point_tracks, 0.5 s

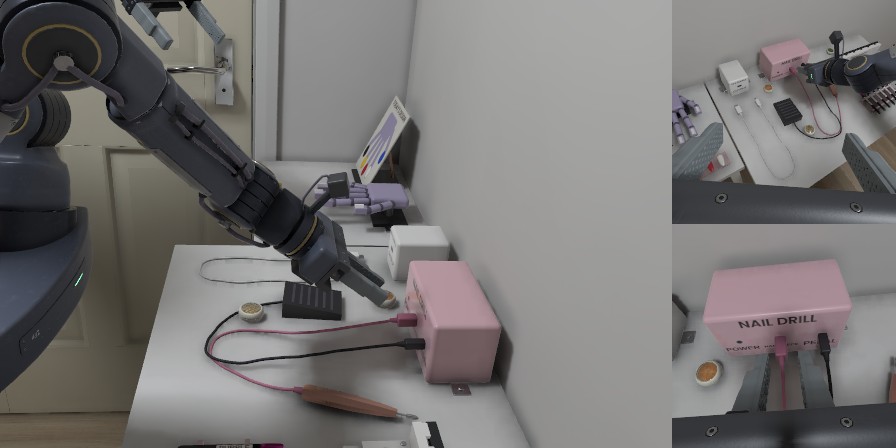R 54 87 881, 75 56 36, 9 46 -89, 25. L -222 -287 993, 63 77 -9, -49 30 -82, 110. Camera 572, 6 -89 -45
0: (307.3, 238.7, 0.837)
1: (372.2, 278.4, 0.901)
2: (376.9, 296.5, 0.861)
10: (143.7, -21.9, 1.004)
11: (160.4, 38.7, 0.940)
12: (217.6, 33.4, 1.047)

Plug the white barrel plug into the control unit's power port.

0: (276.3, 201.8, 0.936)
1: (336.9, 240.3, 0.998)
2: (339.4, 254.9, 0.958)
10: (143.9, -21.8, 1.005)
11: (160.6, 38.8, 0.941)
12: (217.8, 33.3, 1.047)
